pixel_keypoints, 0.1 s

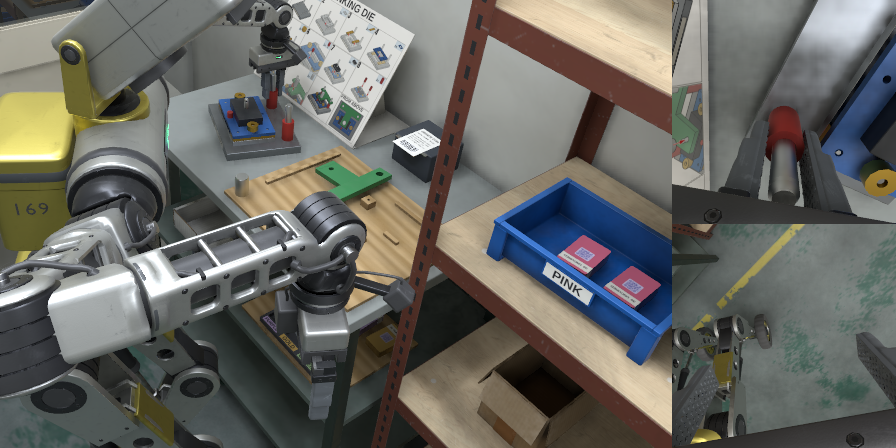R -29 164 839, -10 76 65, 16 65 -74, 110. L -158 -327 1792, -10 76 65, -83 29 -48, 25. Base. Camera 985, 10 -76 -65

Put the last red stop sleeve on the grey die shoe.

R483602500 L438237501432304504440301497 B500500500
